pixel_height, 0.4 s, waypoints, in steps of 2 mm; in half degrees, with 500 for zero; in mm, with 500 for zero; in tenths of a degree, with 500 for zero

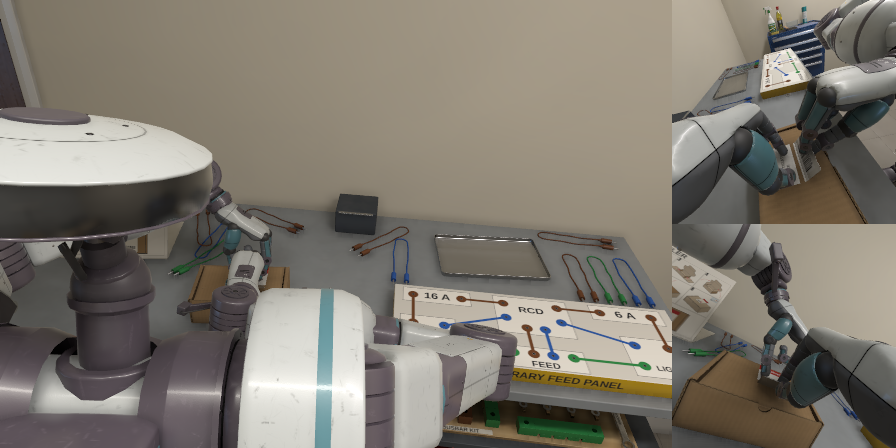R -180 753 947, -3 81 59, 15 -58 80, 0, tips 22 50 153, 25 66 155, 9 56 78. L -185 762 1002, -2 95 -31, -100 -3 -4, 13, tips 22 -34 153, 24 -80 154, 8 -55 90. Base. Camera 1711, 1 53 85, 100 -3 0

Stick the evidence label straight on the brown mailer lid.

R247282480500500500500t502504499i501496499m500500500 L248278466499500500487t499492499i499504500m500500494
